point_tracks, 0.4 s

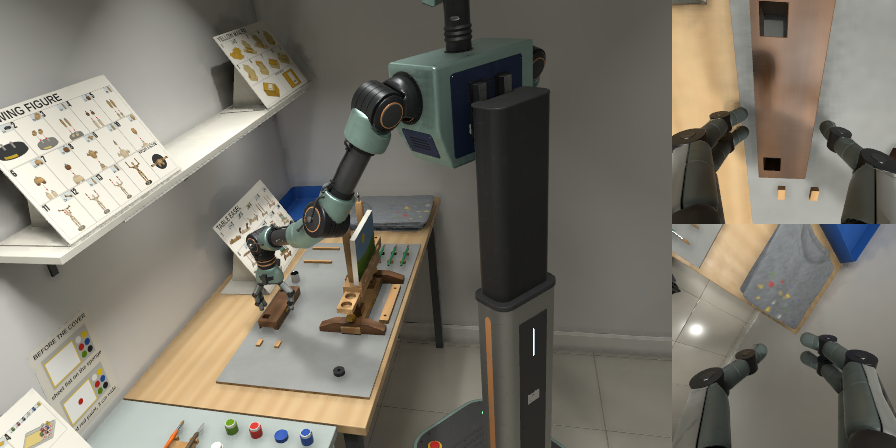R 332 -304 2014, 2 63 78, -42 -70 57, 36, tips 0 -27 146, 12 26 146, -12 26 146. L -190 258 1758, 15 89 42, 94 0 -33, 80, tips 0 49 145, 12 -48 147, -12 -48 147. Base. Camera 992, -15 -89 -42
0: (429.9, 114.0, 1.921)
1: (430.0, 144.4, 1.998)
2: (422.1, 134.9, 2.030)
3: (0.000, -0.027, 0.146)
4: (0.012, 0.026, 0.146)
5: (-0.012, 0.026, 0.146)
10: (268.0, 271.8, 1.707)
11: (289.8, 304.9, 1.742)
12: (261.4, 303.3, 1.774)
13: (0.000, 0.049, 0.145)
14: (0.012, -0.048, 0.147)
15: (-0.012, -0.048, 0.147)
base: (0.000, 0.000, 0.000)

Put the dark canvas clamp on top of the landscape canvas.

0: (429.9, 114.0, 1.921)
1: (430.1, 144.4, 1.998)
2: (422.1, 134.9, 2.030)
10: (268.8, 274.4, 1.711)
11: (290.4, 307.4, 1.746)
12: (261.9, 305.6, 1.779)
